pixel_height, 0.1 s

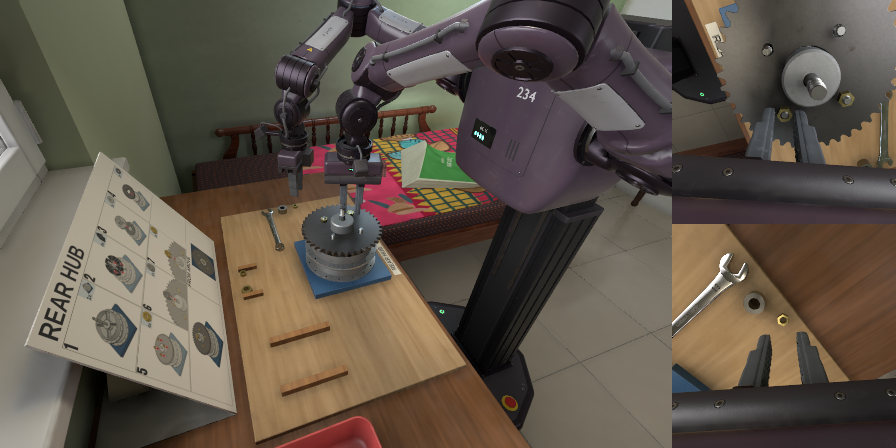R -93 479 766, 0 100 0, 24 0 97, 24. L 41 420 596, 0 100 0, -100 0 0, 18. Base. Camera 552, 1 61 79, 100 -2 0

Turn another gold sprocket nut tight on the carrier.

R296187073 L349208132500449500488 B500500500
